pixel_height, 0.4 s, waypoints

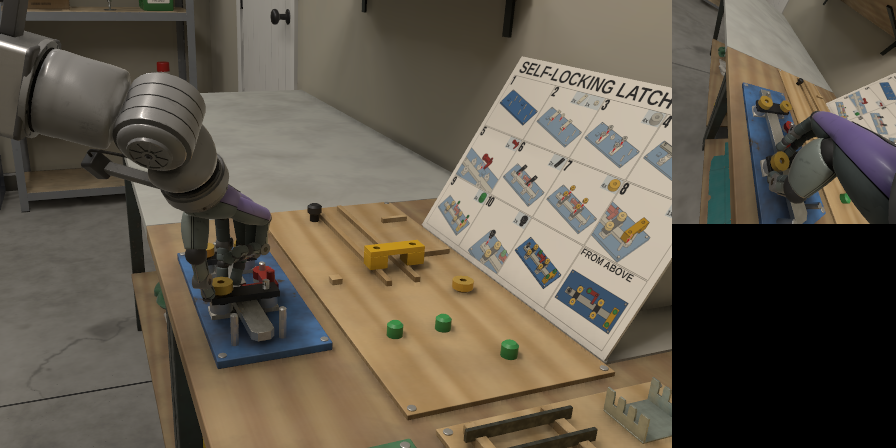R -122 329 688, 0 100 -1, 37 1 93, 30, tips 15 25 122, 23 70 123, 6 70 123, -9 31 79, -18 32 70. Base. Camera 376, 1 35 94, 100 -3 0

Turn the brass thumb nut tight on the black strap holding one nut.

R218279048501394501501t500500500i500500500m500500500r500500500l500501501 B500500500
